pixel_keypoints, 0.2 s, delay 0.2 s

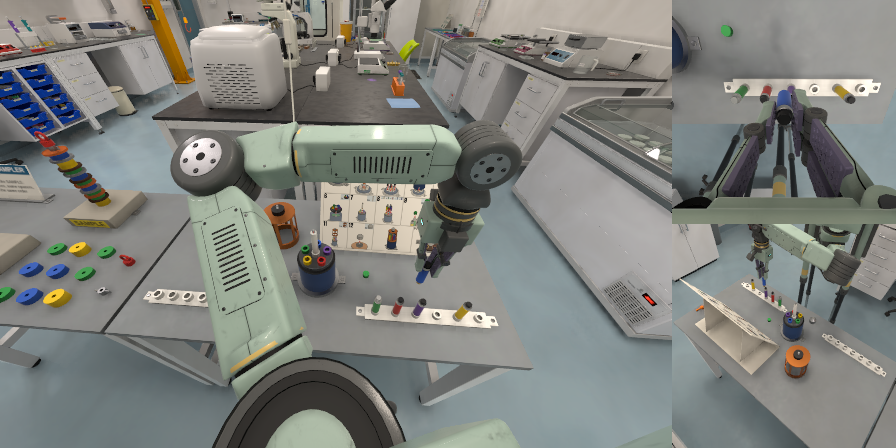R 190 83 466, 1 70 71, 100 5 -6, 16. Base. Camera 581, 0 -71 -71

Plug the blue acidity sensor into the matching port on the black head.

R558452514543520510552521513 B500500500
